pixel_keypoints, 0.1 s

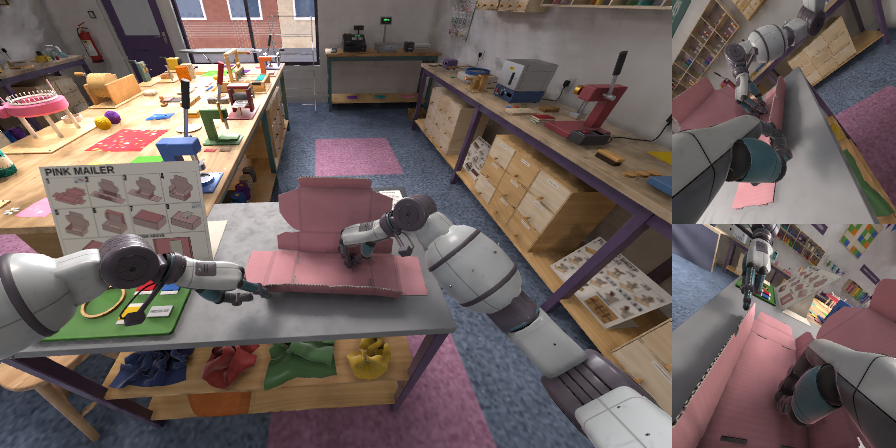R 49 114 746, -10 73 68, -95 -28 16, 0, tips 20 56 151, 30 64 155, 7 61 153. L -256 187 638, 2 61 80, -95 25 -17, 0, tips 45 -96 117, 40 -136 150, 7 -50 81. Base. Head 0 42. Camera 604, 0 -75 -67

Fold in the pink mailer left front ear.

R521523526520566522510562524t505526488i499478490m500492496 L387563560400596550408594549t500500501i500500500m500500500 B500500500
